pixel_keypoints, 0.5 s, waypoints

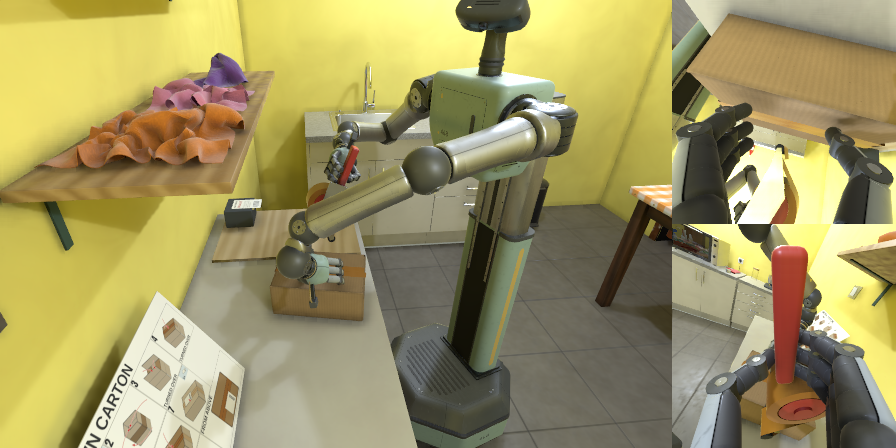R 22 -143 1146, -1 60 -80, -89 -37 -26, 16, tips 0 -17 144, 23 18 147, 0 17 146, -23 15 146. L -37 142 1052, 24 26 94, -97 12 21, 84, tips 0 58 144, 23 -44 147, 0 -44 147, -23 -44 147. Base. Camera 786, -1 -87 -50

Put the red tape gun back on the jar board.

R467398601468427610462421611t500528485i500478491m500484494r500488495 L474564499471576498503571501t500488501i500500500m500500500r500500500 B500500500
